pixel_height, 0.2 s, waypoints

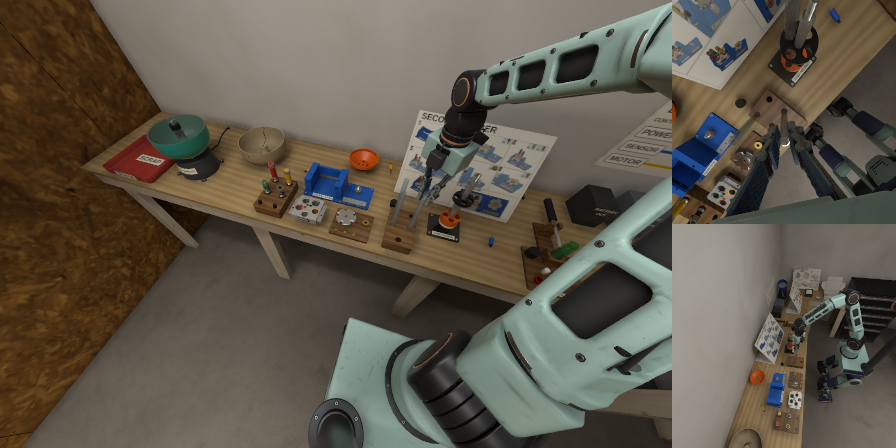R 254 475 425, 0 100 0, 59 0 -80, 15. Base. Camera 678, 0 82 57, 100 0 0

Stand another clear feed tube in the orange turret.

R431183249500501500485 B500500500
